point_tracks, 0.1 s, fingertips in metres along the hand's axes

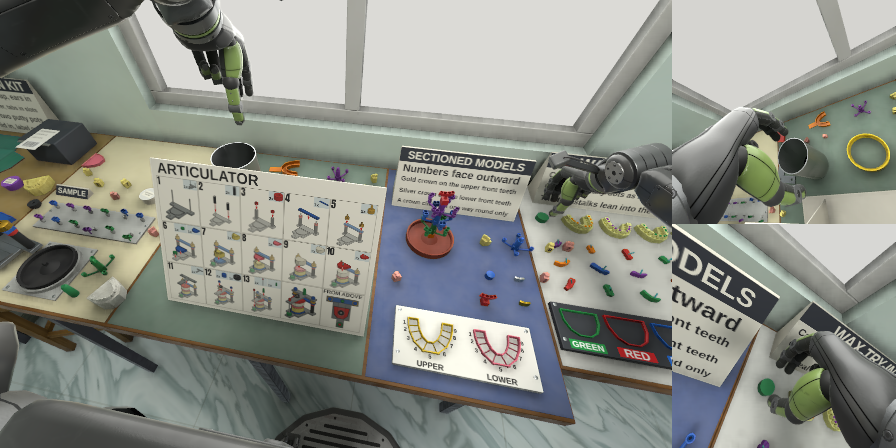R 508 -48 691, 0 63 77, 34 -73 60, 36, tips 15 21 124, 24 73 125, 7 72 125, -10 40 66, -21 39 60. L -152 -197 475, 0 64 77, 12 76 -63, 70, tips 15 -4 124, 23 -89 125, 6 -89 125, -10 -40 66, -22 -39 59. Base. Camera 561, 0 -64 -77
0: (586.3, 161.7, 0.599)
1: (553.8, 211.0, 0.675)
2: (551.3, 194.5, 0.708)
3 thumb: (0.015, 0.021, 0.124)
4 index: (0.024, 0.073, 0.125)
5 middle: (0.007, 0.072, 0.125)
6 ring: (-0.010, 0.040, 0.066)
7 little: (-0.021, 0.039, 0.060)
10: (217.4, 11.2, 0.383)
11: (237.6, 115.2, 0.446)
12: (242.5, 86.8, 0.504)
13 thumb: (0.015, -0.004, 0.124)
14 index: (0.023, -0.089, 0.125)
15 middle: (0.006, -0.089, 0.125)
16 ring: (-0.010, -0.040, 0.066)
17 little: (-0.022, -0.039, 0.059)
base: (0.000, 0.000, 0.000)

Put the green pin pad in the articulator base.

0: (584.7, 163.4, 0.602)
1: (552.6, 212.3, 0.678)
2: (550.2, 195.8, 0.712)
5 middle: (0.007, 0.073, 0.125)
7 little: (-0.022, 0.039, 0.059)
10: (217.6, 11.2, 0.383)
11: (237.7, 115.1, 0.446)
12: (242.5, 86.8, 0.504)
15 middle: (0.006, -0.090, 0.125)
